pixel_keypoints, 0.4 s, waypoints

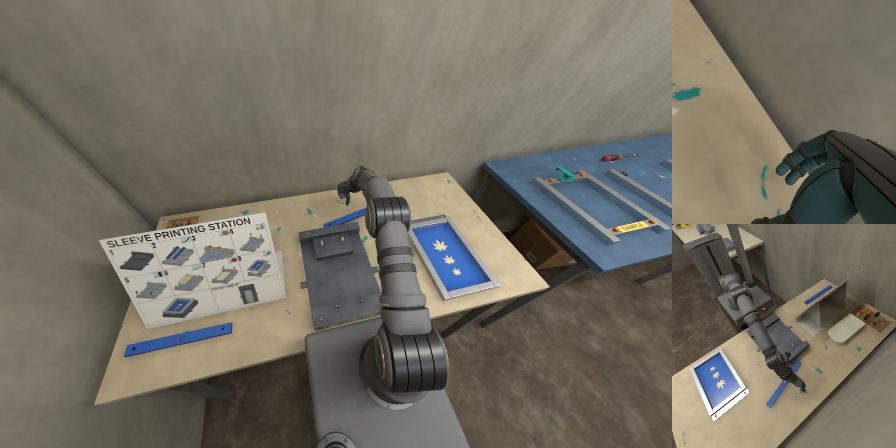R 35 -108 969, 0 64 77, -45 -69 57, 44, tips 13 11 105, 18 68 106, 4 69 105. Base. Camera 735, 0 -64 -77

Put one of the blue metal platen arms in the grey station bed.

R520438465523480464514463473t500499500i500501500m500500500 B500500500
